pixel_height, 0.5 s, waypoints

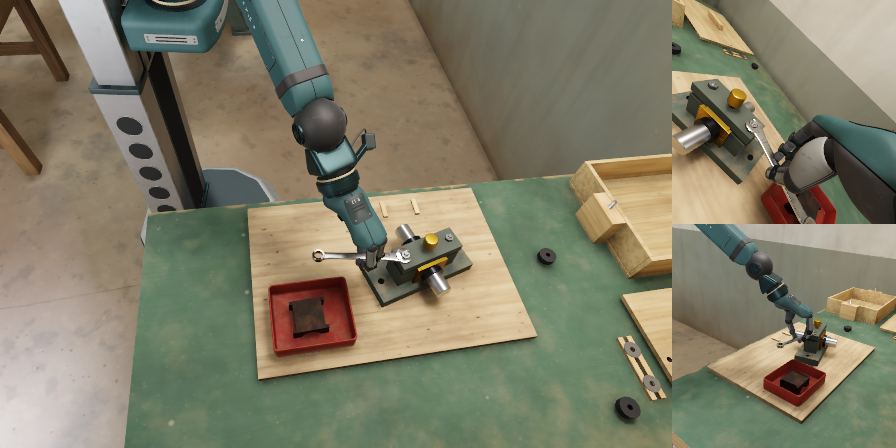R 87 614 365, 6 100 -2, 51 -5 -86, 7, tips 20 35 124, 22 61 127, 4 53 125. Base. Camera 725, 5 82 57, 100 -7 0

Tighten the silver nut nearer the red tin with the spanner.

R363258106505511493493t493518493i498480492m500496498 B500500500
